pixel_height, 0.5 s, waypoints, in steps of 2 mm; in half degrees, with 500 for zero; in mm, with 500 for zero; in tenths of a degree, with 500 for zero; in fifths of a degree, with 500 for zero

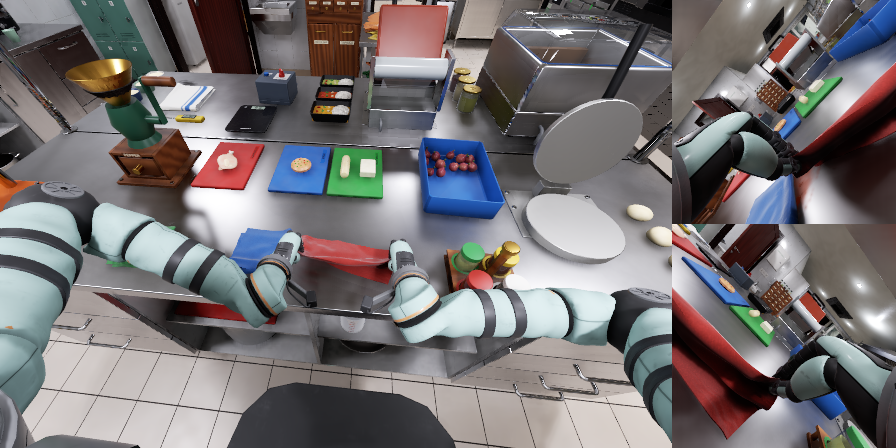R 126 500 320, 4 88 47, 8 -47 88, 0, tips 13 31 105, 16 41 105, 3 39 105. L -91 500 341, 6 88 46, -11 47 -88, 0, tips 14 -29 105, 19 -40 105, 6 -39 106. Base. Head 6 46. Camera 1424, -1 77 64, 100 1 0

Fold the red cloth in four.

R390275447499499500500t501520492i500487494m501494497 L297266447t501480493i497511495m498506497 B500500500 E505498
